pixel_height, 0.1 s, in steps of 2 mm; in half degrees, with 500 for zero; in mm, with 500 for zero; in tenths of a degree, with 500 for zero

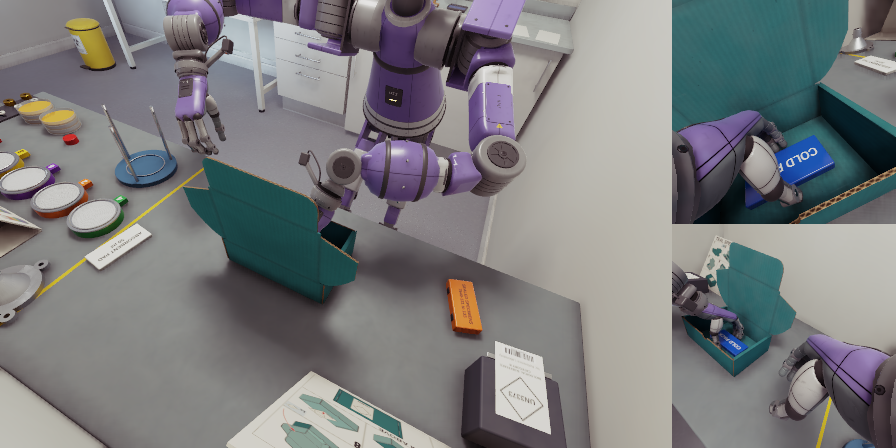R -241 421 616, 29 96 -5, -16 0 -99, 39, tips 15 20 125, 21 74 125, 4 75 125, -12 74 121. L -58 557 424, -22 97 10, 44 0 90, 63, tips 15 -7 125, 21 -84 125, 4 -84 125, -13 -84 122. Base. Camera 1378, 6 74 67, 100 -8 0

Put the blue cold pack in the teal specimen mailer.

R216141478500500500501t500500500i500500500m500500500r500500500 L290248410500500500506t500502500i500496500m500497500r500494500 B500500500
